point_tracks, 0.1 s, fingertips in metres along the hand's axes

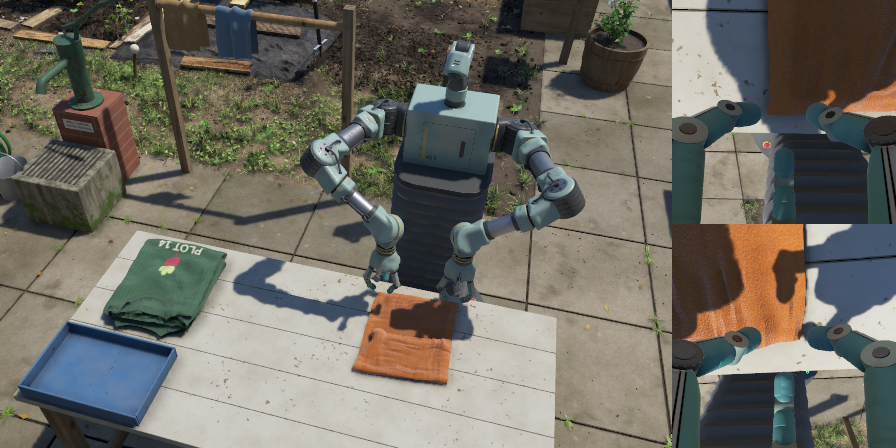R 148 189 1931, 0 75 66, -65 -50 57, 43, tips 0 -29 146, 26 15 147, -25 15 147. L 369 214 1905, -1 74 67, -96 17 -21, 42, tips 0 29 147, 26 -15 147, -26 -15 147. Base. Camera 1523, 1 -73 -68
0: (384.1, 256.0, 1.851)
1: (389.1, 289.0, 1.913)
2: (375.2, 277.8, 1.949)
3 thumb: (0.000, -0.029, 0.146)
4 index: (0.026, 0.015, 0.147)
5 middle: (-0.025, 0.015, 0.147)
10: (459.9, 265.3, 1.824)
11: (444.8, 294.3, 1.898)
12: (463.5, 290.3, 1.911)
13 thumb: (0.000, 0.029, 0.147)
14 index: (0.026, -0.015, 0.147)
15 middle: (-0.026, -0.015, 0.147)
base: (0.000, 0.000, 0.000)

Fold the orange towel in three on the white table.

0: (384.6, 255.5, 1.852)
1: (389.6, 287.8, 1.916)
2: (375.0, 277.0, 1.949)
3 thumb: (0.000, -0.029, 0.147)
4 index: (0.026, 0.015, 0.146)
10: (459.7, 264.5, 1.826)
11: (444.7, 293.1, 1.902)
12: (463.4, 289.4, 1.914)
14 index: (0.025, -0.015, 0.147)
15 middle: (-0.026, -0.015, 0.146)
